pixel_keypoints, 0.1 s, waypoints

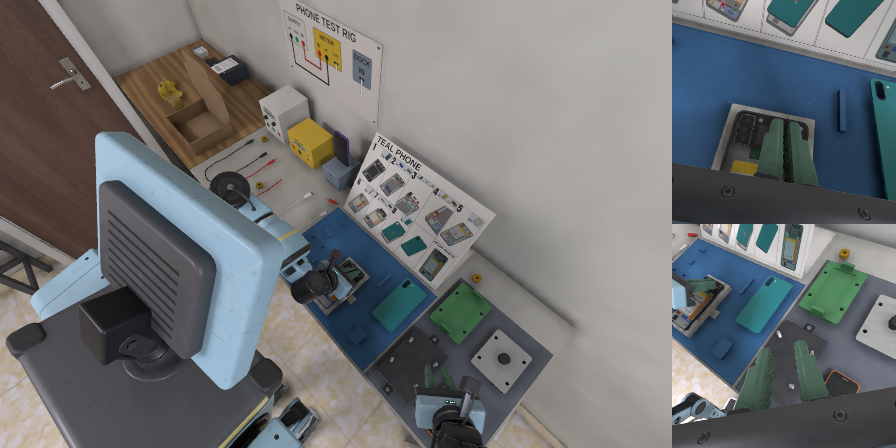R 210 311 663, 10 -22 97, 99 4 -9, 22. L 56 148 977, 61 -7 79, 65 62 -44, 4. Base. Camera 945, -5 -53 -85

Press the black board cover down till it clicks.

R614790501588718500609721501 L490580484521580477507558496 B500500500
